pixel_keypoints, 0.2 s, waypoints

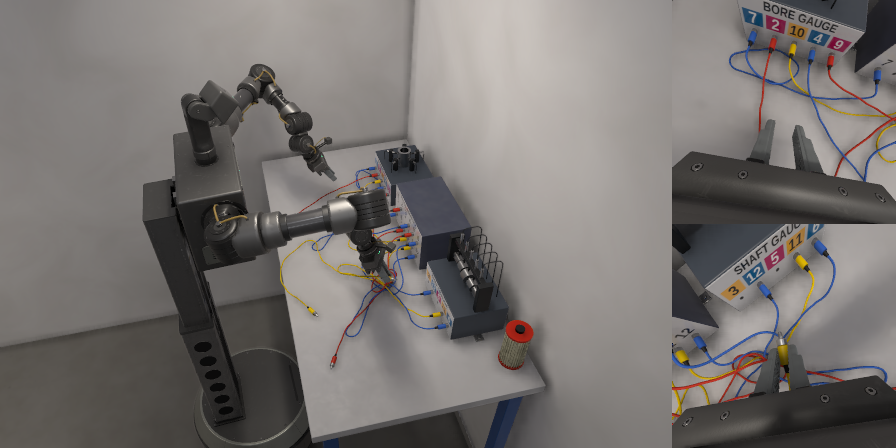R 167 172 1733, 48 72 50, -24 66 -71, 13. L -15 -196 2136, 56 52 64, 24 64 -73, 26. Base. Camera 1413, -4 -74 -67

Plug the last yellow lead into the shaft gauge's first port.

R542538498558569500559576505 L478400500 B500500500
